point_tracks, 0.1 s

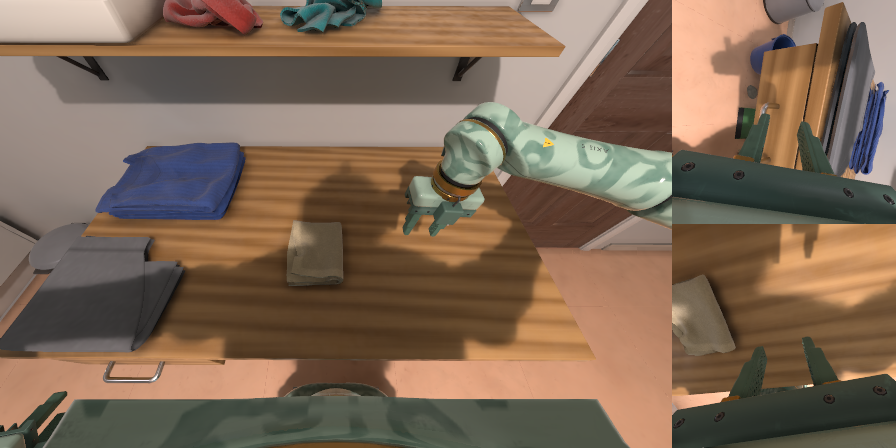R 171 10 491, -10 57 81, 99 5 9, 45. L -520 348 454, -30 -19 94, 6 -98 -18, 36. Base. Head 0 54. Camera 1328, 0 -58 -81
0: (448.4, 186.4, 0.394)
1: (404.1, 226.9, 0.488)
2: (435.1, 228.6, 0.494)
10: (-9.4, 486.0, 0.342)
11: (54.5, 396.2, 0.449)
12: (58.9, 421.2, 0.459)
base: (0.000, 0.000, 0.000)
head: (-0.001, 0.948)

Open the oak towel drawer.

0: (448.6, 186.5, 0.394)
1: (404.2, 226.9, 0.488)
2: (435.2, 228.6, 0.494)
10: (6.8, 488.5, 0.354)
11: (73.3, 399.4, 0.465)
12: (78.2, 423.4, 0.475)
